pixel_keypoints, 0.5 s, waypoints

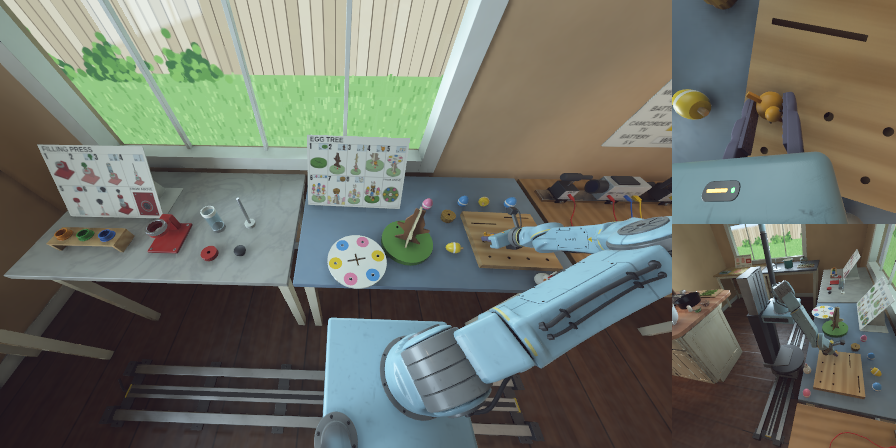R 604 47 866, -21 2 98, 94 -27 21, 29. Base. Head 2 53. Camera 776, 0 -61 -80

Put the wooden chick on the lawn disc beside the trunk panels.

R687483427652501436658490435 B500500500 E500500
